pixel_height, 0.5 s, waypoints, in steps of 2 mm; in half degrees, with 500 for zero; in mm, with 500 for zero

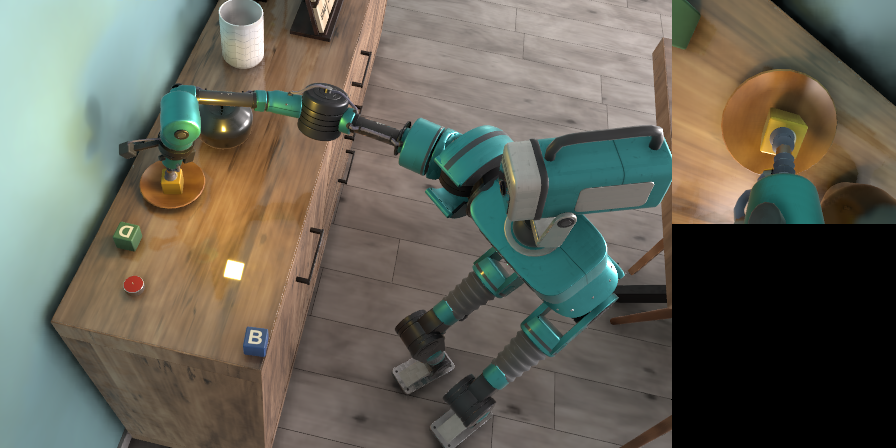R -262 1032 793, -26 97 2, -56 -17 81, 40. Camera 1898, 7 83 56, 100 -8 0

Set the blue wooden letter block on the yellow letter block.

R187192451490508500500
